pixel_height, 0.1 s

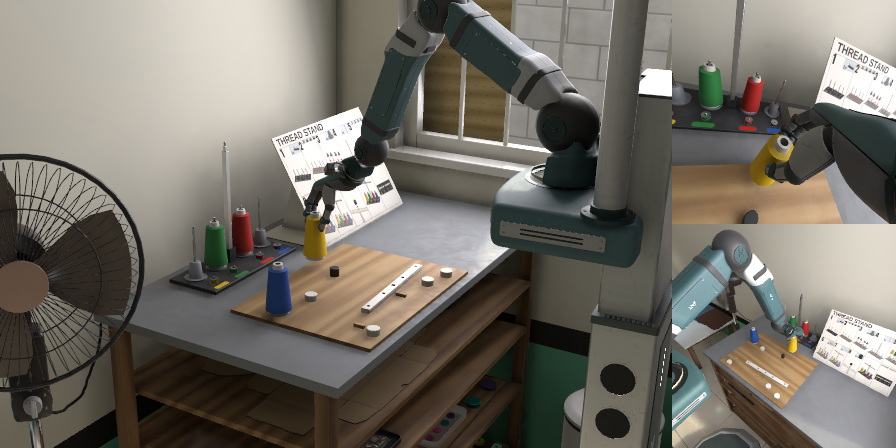R -44 726 2024, -27 95 -14, -46 0 89, 37, tips 15 21 124, 24 73 125, 7 73 125. Base. Camera 846, 0 34 94, 100 0 0

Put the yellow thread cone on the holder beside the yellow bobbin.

R296215143500491500485t500506499i500497500m500496499 B500500500
